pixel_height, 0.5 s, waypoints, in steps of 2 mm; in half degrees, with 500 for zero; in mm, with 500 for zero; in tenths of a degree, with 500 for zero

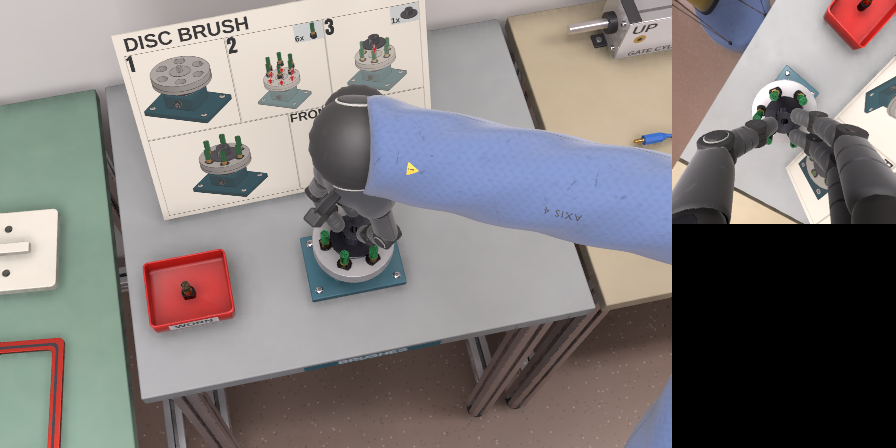R 18 1070 472, 0 100 0, -73 0 69, 15, tips 0 -20 177, 15 18 178, -15 18 178. Base. Camera 2098, -1 92 40, 100 1 0

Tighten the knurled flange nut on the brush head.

R354220514500392500502t500499500i500501500m500501500 B500500500
